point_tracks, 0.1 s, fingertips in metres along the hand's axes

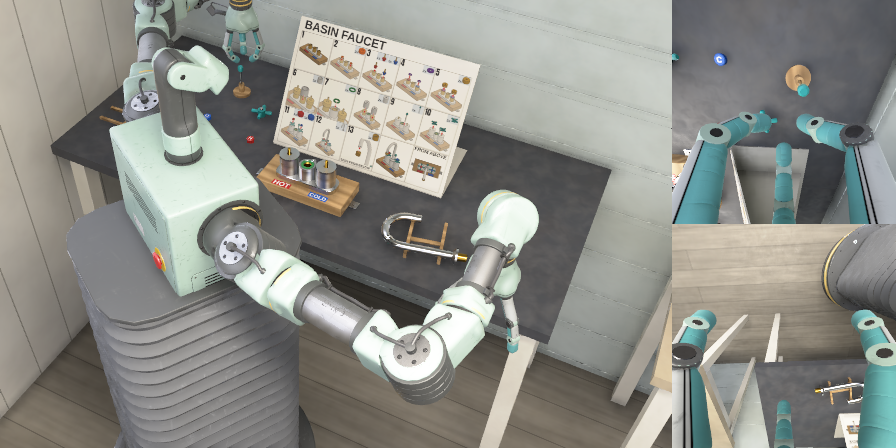R 260 158 1407, -4 71 71, -52 -61 59, 142, tips 0 -82 147, 71 41 147, -71 41 147. L -251 -462 2165, -3 72 70, -15 -69 71, 31, tips 0 24 147, 21 -12 146, -20 -12 147. Base. Camera 2205, 3 -71 -71
0: (493.4, 266.8, 1.323)
1: (511.4, 344.2, 1.359)
2: (453.6, 282.0, 1.455)
3 thumb: (0.000, -0.082, 0.147)
4 index: (0.071, 0.041, 0.147)
5 middle: (-0.071, 0.041, 0.147)
10: (240.6, 14.4, 2.081)
11: (242.6, 48.9, 2.183)
12: (243.8, 59.1, 2.147)
13 thumb: (0.000, 0.024, 0.147)
14 index: (0.021, -0.012, 0.146)
15 middle: (-0.020, -0.012, 0.147)
base: (0.000, 0.000, 0.000)

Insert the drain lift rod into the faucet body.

0: (493.4, 266.9, 1.322)
1: (511.3, 344.3, 1.359)
2: (453.5, 282.0, 1.455)
10: (239.5, 8.7, 2.101)
11: (241.4, 42.7, 2.203)
12: (242.5, 53.0, 2.167)
14 index: (0.021, -0.012, 0.147)
15 middle: (-0.021, -0.012, 0.147)
base: (0.000, 0.000, -0.001)
